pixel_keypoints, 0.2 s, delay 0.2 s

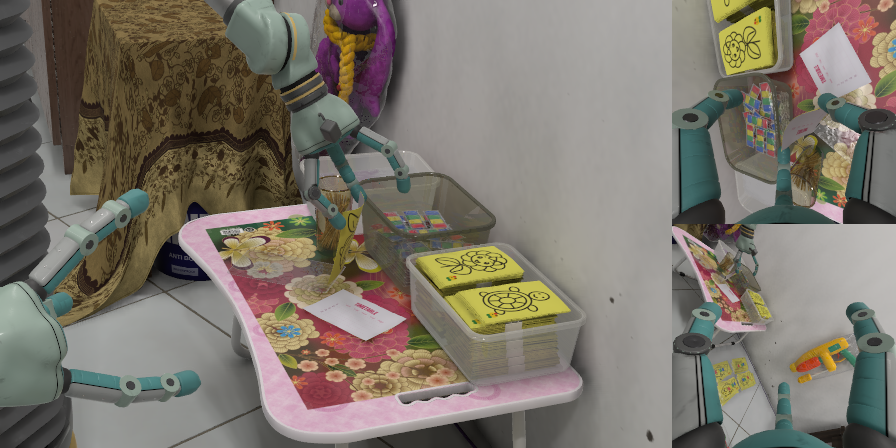R -165 58 865, 59 -26 76, 77 -11 -63, 142, tips 0 -82 147, 71 41 147, -71 41 147. L 38 -33 1497, 48 85 21, -69 52 -51, 91, tips 0 51 146, 51 -29 146, -45 -26 146. Camera 1001, 3 -90 -43

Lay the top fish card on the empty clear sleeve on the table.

R161692500224620500359598500 L480352502496499502550438501t500500500i500500500m501501500
